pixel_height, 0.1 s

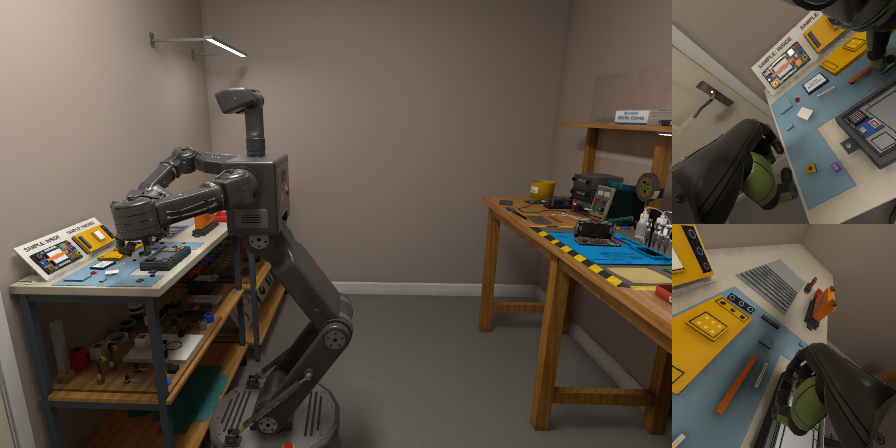R -684 472 1509, -1 100 0, 5 0 100, 7, tips 18 31 106, 18 62 108, 7 45 62, -10 42 56, -22 42 51. L -635 434 1252, 0 100 0, 100 0 -6, 12, tips 17 -28 106, 17 -66 108, 6 -43 74, -10 -40 66, -21 -39 59. Base. Camera 518, 0 25 97, 100 1 0

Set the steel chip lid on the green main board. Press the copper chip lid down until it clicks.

R163246039500501499493t500505497i501492496m500500500r499500501l500500500 L134259078500500500500t500500500i500500500m500499500r500500500l500500499
